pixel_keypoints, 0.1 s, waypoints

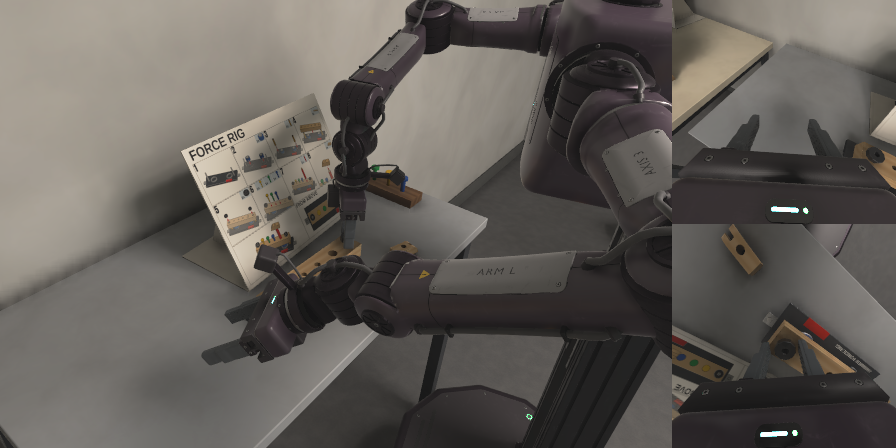R 24 24 1041, -5 83 56, 7 56 -83, 40. L -155 154 703, -83 36 44, 21 -53 82, 70. Base. Camera 684, 5 -83 -55

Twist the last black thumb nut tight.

R514440500499508490523524510 L456626499 B501501501
